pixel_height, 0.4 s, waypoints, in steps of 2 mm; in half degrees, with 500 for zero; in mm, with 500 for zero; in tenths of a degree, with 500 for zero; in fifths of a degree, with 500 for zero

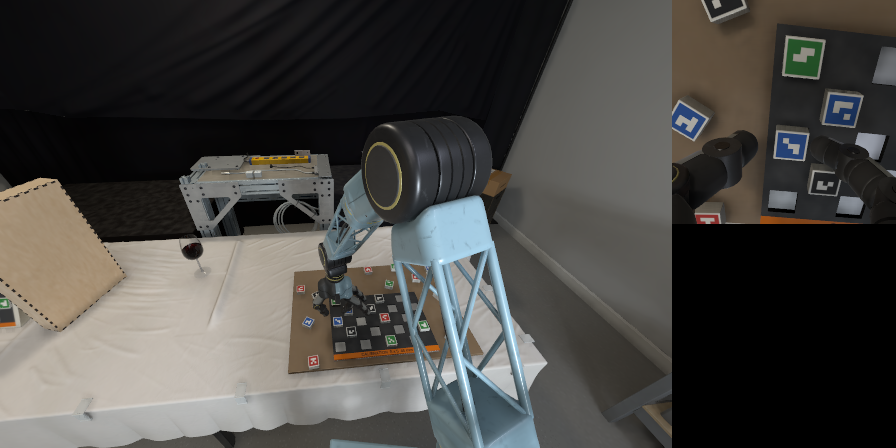R -4 763 536, 0 100 0, 99 0 15, 43, tips 0 -34 176, 30 115 165, 0 32 178, -30 114 165. Base. Head 5 35. Camera 1584, 0 58 82, 100 0 0

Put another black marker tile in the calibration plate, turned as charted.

R316287406500460500499t500500500i500508493m500500500r500511492 B500500500
